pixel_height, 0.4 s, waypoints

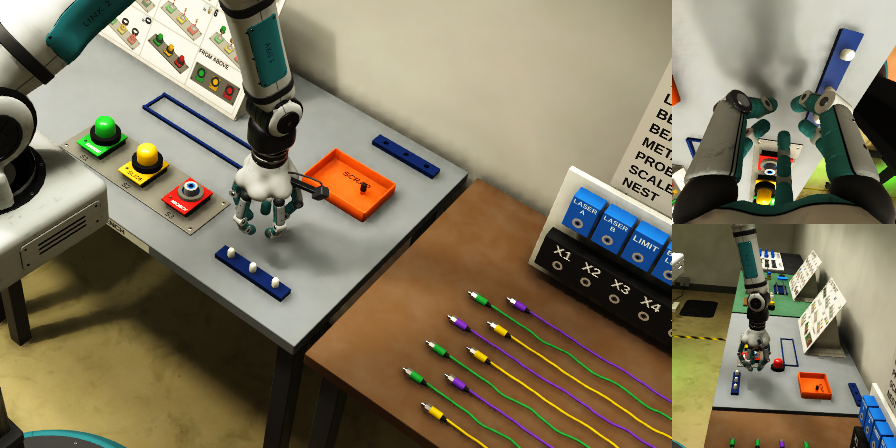R 22 1144 1090, 0 100 0, -98 0 -20, 38, tips 0 -27 147, 26 -8 147, 16 22 147, -16 22 147, -25 -8 146. Base. Camera 1214, 10 72 69, 99 -13 0

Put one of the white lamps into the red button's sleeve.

R233233068499509501501t500501500i501500500m500500500r500500500l499500500
